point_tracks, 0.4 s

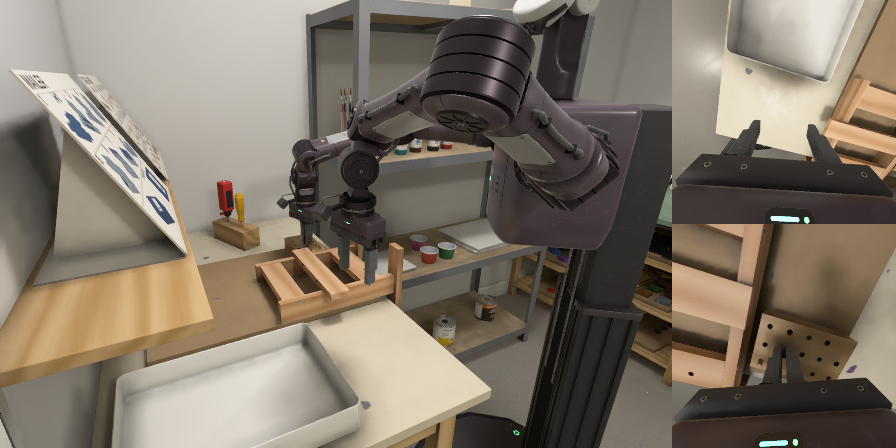R -94 52 1226, 0 93 36, -74 -24 63, 6. L 41 91 756, 1 93 36, -61 -28 74, 66. Base. Camera 574, -1 -93 -36
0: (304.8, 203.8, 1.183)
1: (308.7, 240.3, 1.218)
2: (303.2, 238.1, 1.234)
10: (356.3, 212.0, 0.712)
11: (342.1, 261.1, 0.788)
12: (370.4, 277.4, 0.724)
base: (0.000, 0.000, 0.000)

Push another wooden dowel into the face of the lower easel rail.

0: (309.0, 193.4, 1.155)
1: (312.3, 230.8, 1.192)
2: (307.8, 229.2, 1.204)
10: (356.4, 211.9, 0.712)
11: (342.1, 261.0, 0.788)
12: (370.5, 277.3, 0.724)
